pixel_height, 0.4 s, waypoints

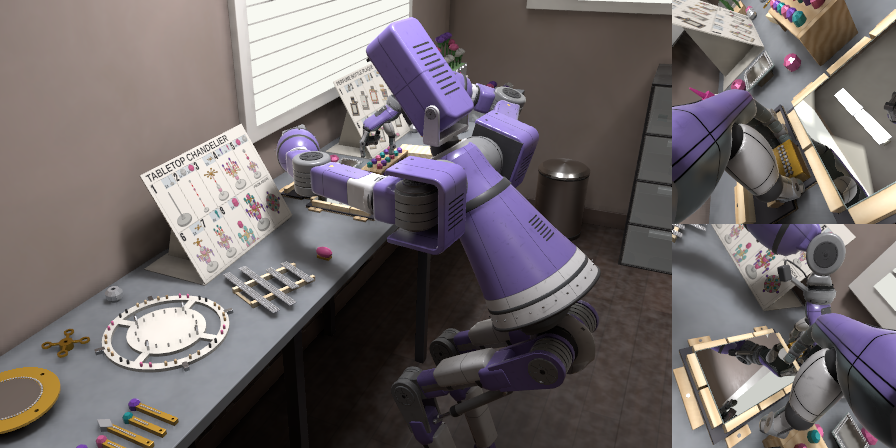R 103 673 1821, 0 100 0, -99 0 -14, 46, tips 15 5 125, 15 89 125, 6 44 74, -10 40 66. L -92 797 1856, -13 99 7, -46 1 -89, 40, tips 15 -18 125, 23 -72 126, 7 -72 125, -10 -43 56. Base. Camera 827, -1 45 89, 100 3 0

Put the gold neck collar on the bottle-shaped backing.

R376151153500500500501t500501500i500500500m500500499r500500500 L313187027495500491485t501491499i500505499m500505499r500501500 B500500500
